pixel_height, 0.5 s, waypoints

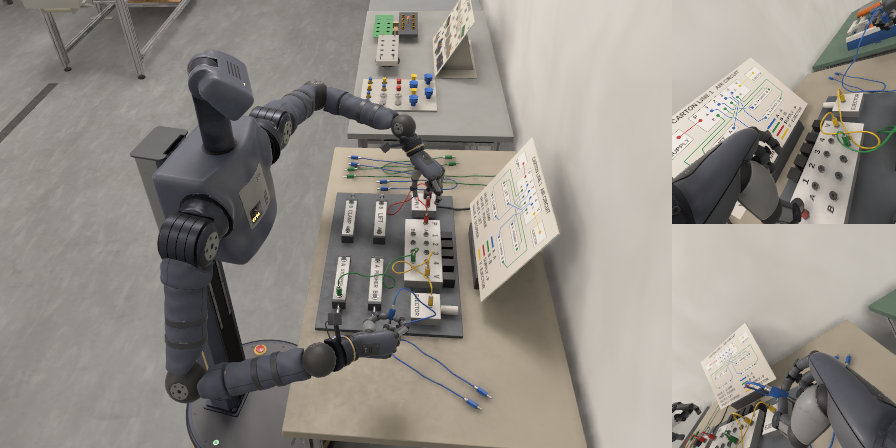R 89 1055 865, 36 22 91, 93 2 -37, 3, tips 18 34 107, 19 57 108, 6 45 63, -10 43 56, -22 42 51. L 224 1075 1327, 1 98 -18, -70 14 71, 44, tips 15 -6 122, 15 -86 121, 6 -43 75, -10 -40 66, -21 -39 60. Base. Camera 1250, -3 66 75, 100 4 0

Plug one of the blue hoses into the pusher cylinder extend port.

R391312201505499493497t500504498i500496498m500499501r500500500l500500500 L418227185477509509472t502480484i501517487m500500500r500500500l500500500 B500500500
